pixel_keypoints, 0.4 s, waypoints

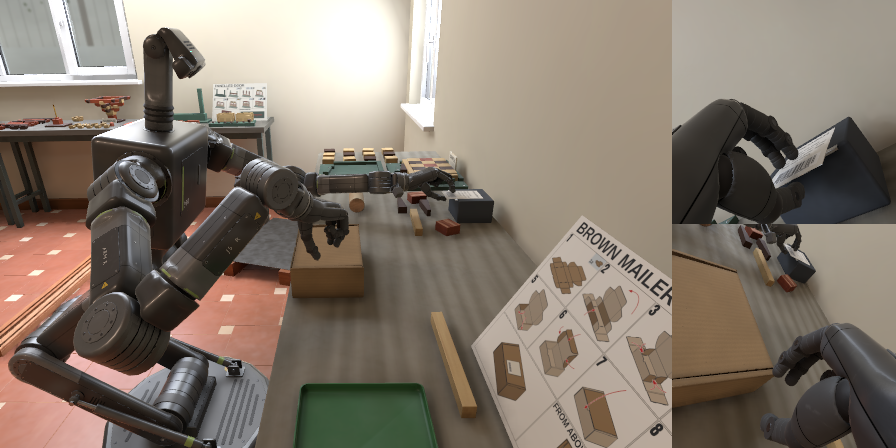R -22 45 844, 15 84 52, 63 -49 60, 36, tips 15 21 124, 23 72 126, 6 72 125, -10 40 66, -22 39 59. L 356 -100 1355, 78 54 32, -61 76 23, 21, tips 15 -28 124, 24 -64 125, 6 -64 126, -9 -40 66, -21 -39 60. Base. Camera 1304, -2 -92 -39

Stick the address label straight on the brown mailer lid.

R478454500478544498498520502t500500500i500500500m500500500r500500500l500499500 L583419499607456498612446500t500494500i500508500m500510499l500500500 B500500500
